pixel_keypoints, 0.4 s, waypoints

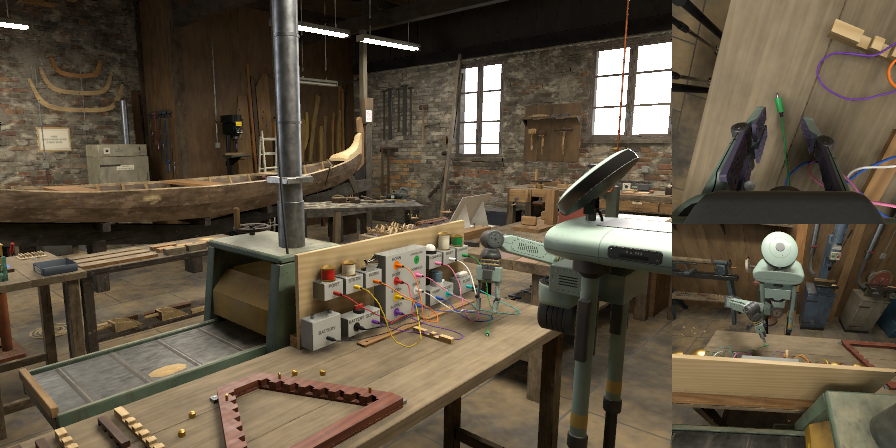R 544 300 1857, -9 99 -5, -89 -6 45, 45. Base. Camera 698, -2 -99 -16

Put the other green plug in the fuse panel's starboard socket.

R650587500659638502640636496 B500500500
